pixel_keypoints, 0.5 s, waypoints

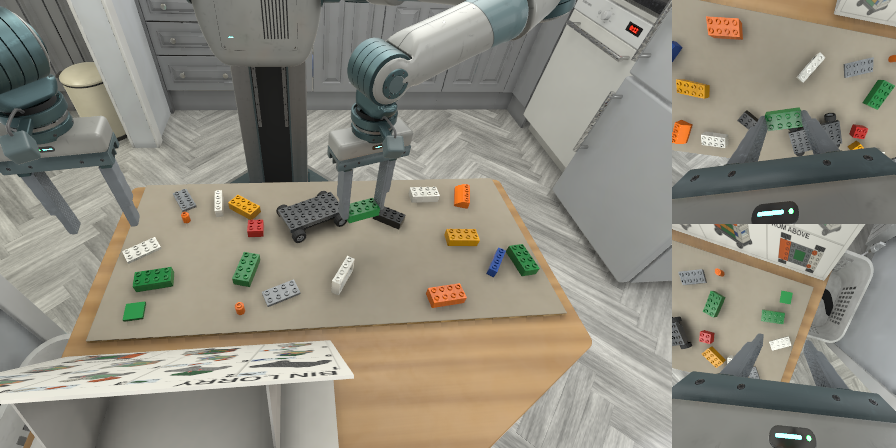R -366 -6 570, -4 67 74, -97 14 -19, 76. L 48 -34 687, -4 67 74, -92 26 -29, 62. Base. Camera 594, 5 -67 -74

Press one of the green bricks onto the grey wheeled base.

R230401501 L478398581463477572493460572 B500500500
